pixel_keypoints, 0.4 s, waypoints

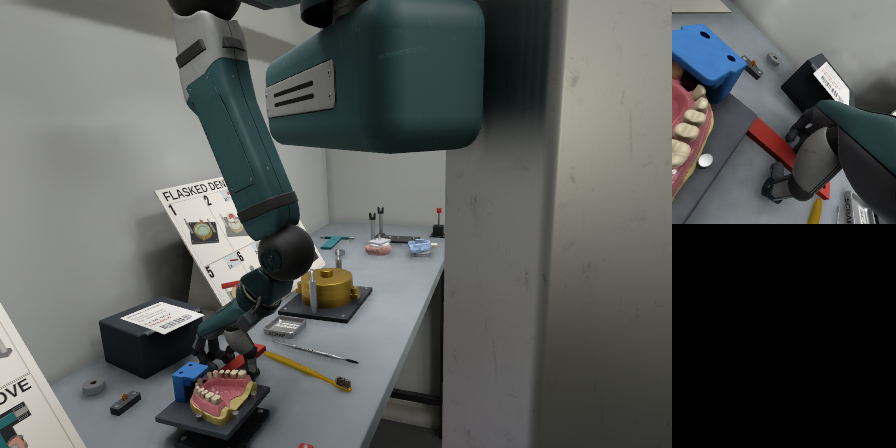R -165 235 668, 5 97 24, -90 -6 42, 21, tips 17 21 106, 17 72 107, 6 44 74. Base. Camera 364, -4 -98 -22

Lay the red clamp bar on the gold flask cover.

R383619500401731503383724497t500505500i500492501m500500500 B500500500
